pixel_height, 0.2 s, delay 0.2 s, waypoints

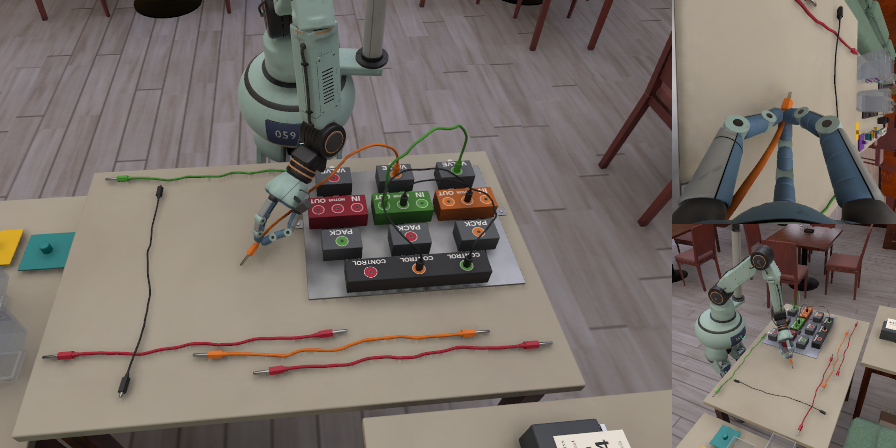R -150 831 668, -51 65 -56, -86 -37 36, 2, tips 0 -9 146, 6 3 145, -9 7 147. Base. Camera 884, 1 76 65, 100 -1 0

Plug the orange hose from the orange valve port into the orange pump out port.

R271208135495492470498t500505497i495498497m508494495 B500500500
